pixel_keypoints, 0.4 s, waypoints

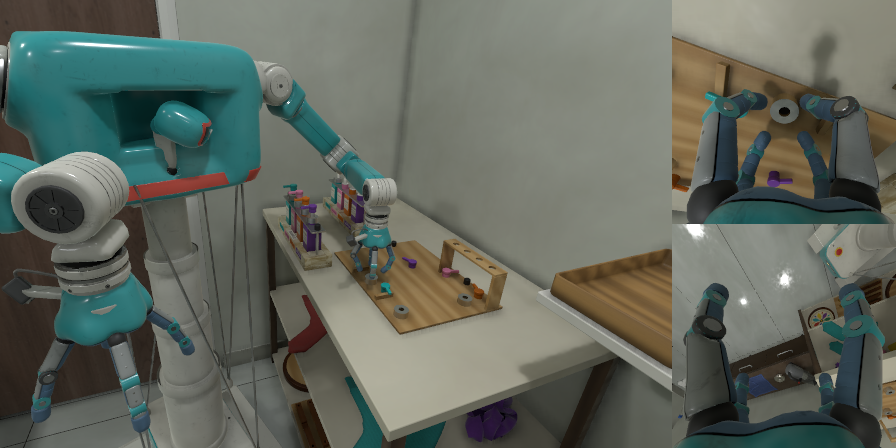R -241 170 409, -4 92 40, 75 -23 61, 126, tips 0 -73 123, 72 0 123, 0 72 123, -72 0 123. L 96 118 974, -5 92 39, -100 -6 3, 47, tips 0 31 123, 31 0 123, 0 -30 123, -31 0 123. Base. Camera 542, 4 -92 -40

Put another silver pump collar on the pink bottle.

R264589500t500500500i500500500m500500500r500500500 L538518516521577515548578516i500500500m500500499r500500500 B500500500
